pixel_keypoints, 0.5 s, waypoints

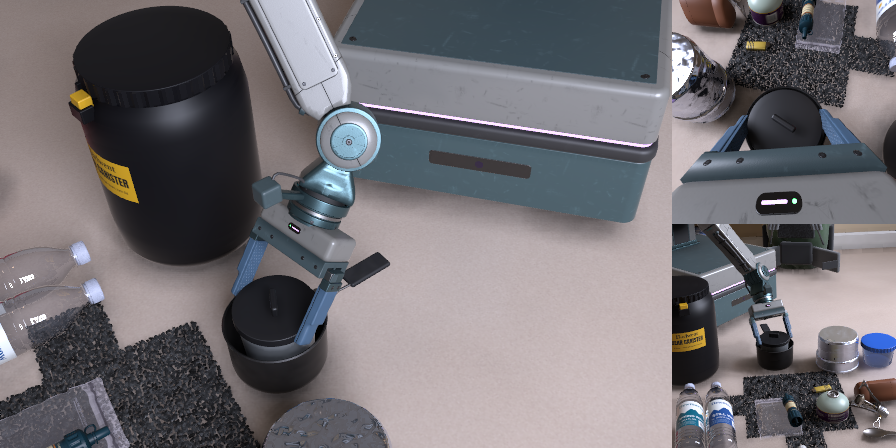R -74 100 958, -39 89 25, -72 -46 52, 100. Camera 833, -5 -71 -70

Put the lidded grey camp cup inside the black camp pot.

R475489499475669497400583502
